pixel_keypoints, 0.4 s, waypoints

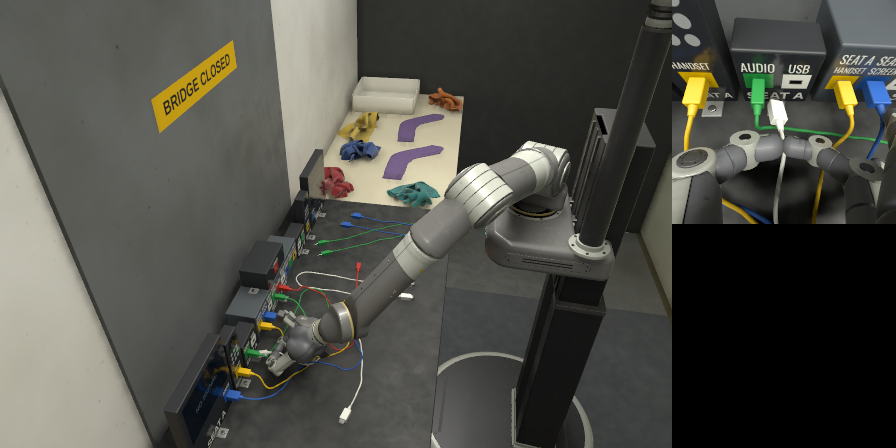R -156 330 1310, -66 42 63, 31 -60 73, 0, tips 0 -12 158, 30 108 170, 0 7 160, -30 107 170. Camera 1047, -3 -82 -58

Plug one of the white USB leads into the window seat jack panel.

R473670488442694489447681493t500506497i500488506m500490495r500490506
